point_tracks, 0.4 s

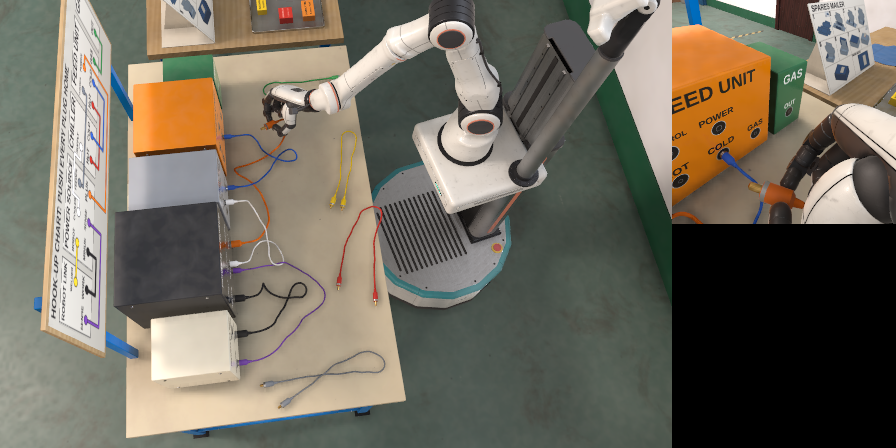R -200 -307 1791, -43 57 70, -54 -78 31, 5, tips 26 48 154, 25 83 157, 9 65 89, -15 61 79, -31 60 72. Base. Camera 1683, 3 -38 -93
0: (285.0, 97.3, 1.707)
1: (273.0, 128.0, 1.787)
2: (269.0, 122.2, 1.795)
3: (0.026, 0.048, 0.154)
4: (0.025, 0.083, 0.157)
5: (0.009, 0.065, 0.089)
6: (-0.015, 0.061, 0.079)
7: (-0.031, 0.060, 0.072)
base: (0.000, 0.000, 0.000)

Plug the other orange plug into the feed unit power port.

0: (273.4, 99.9, 1.714)
1: (259.2, 125.8, 1.802)
2: (257.7, 120.6, 1.809)
3: (0.027, 0.063, 0.147)
4: (0.029, 0.069, 0.148)
7: (-0.030, 0.059, 0.072)
